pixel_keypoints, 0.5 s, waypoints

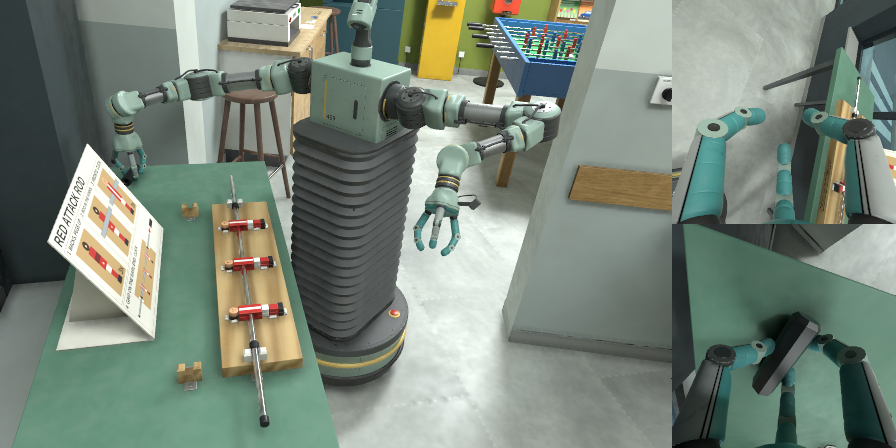R -701 -177 1818, -6 85 53, 100 6 2, 43, tips 0 -20 145, 27 22 150, -26 22 150. L 242 55 1325, -26 94 -22, -17 -27 -95, 49, tips 0 32 147, 28 -16 147, -28 -16 147. Base. Camera 1695, 6 -85 -53

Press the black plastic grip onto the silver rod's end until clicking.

R292332473290383474304384474t500519490i491487497m508486497 L606465500595526497595536503t500500500i501500500m499500500 B500500500
